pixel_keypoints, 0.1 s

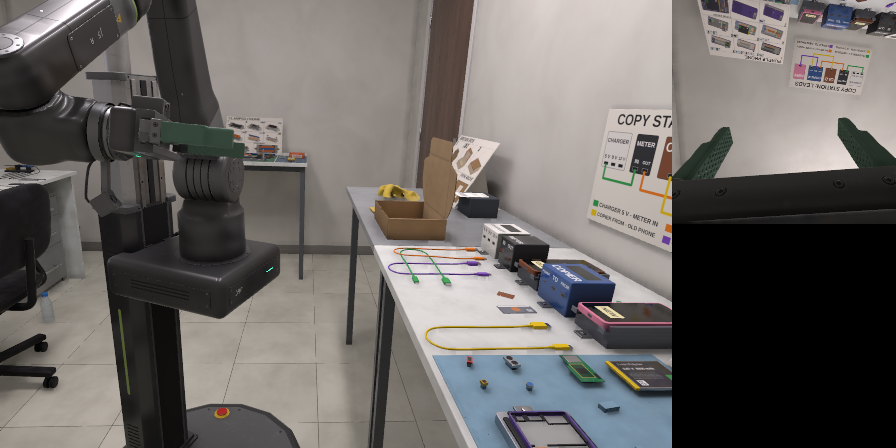R -131 -98 517, 99 8 12, -11 -7 99, 110. Base. Camera 382, 4 -96 -27

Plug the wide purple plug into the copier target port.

R292365500385370500400389500 B513489509
